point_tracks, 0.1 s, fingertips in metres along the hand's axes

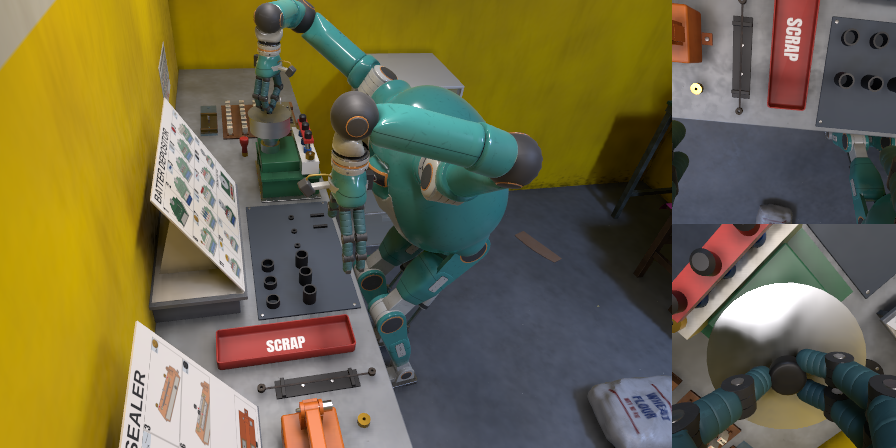R -187 -336 1365, -8 78 63, -47 53 -71, 15, tips 0 -16 145, 12 16 147, -12 16 147. L 12 21 865, -7 77 63, -25 -62 74, 126, tips 0 75 145, 12 -74 147, -12 -74 147. Base. Camera 862, 7 -77 -63
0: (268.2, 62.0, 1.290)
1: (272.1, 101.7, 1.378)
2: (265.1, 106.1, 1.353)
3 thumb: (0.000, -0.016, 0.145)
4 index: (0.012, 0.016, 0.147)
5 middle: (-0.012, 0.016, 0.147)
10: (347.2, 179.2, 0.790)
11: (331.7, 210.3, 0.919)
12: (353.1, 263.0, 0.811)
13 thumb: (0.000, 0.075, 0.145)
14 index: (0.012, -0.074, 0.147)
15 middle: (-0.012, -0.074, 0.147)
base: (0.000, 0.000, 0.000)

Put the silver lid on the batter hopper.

0: (268.2, 62.2, 1.291)
1: (271.7, 102.2, 1.377)
2: (265.5, 106.0, 1.355)
3 thumb: (0.000, -0.017, 0.145)
4 index: (0.012, 0.017, 0.147)
5 middle: (-0.012, 0.017, 0.147)
10: (347.2, 179.1, 0.790)
11: (331.7, 210.2, 0.919)
12: (353.2, 262.9, 0.811)
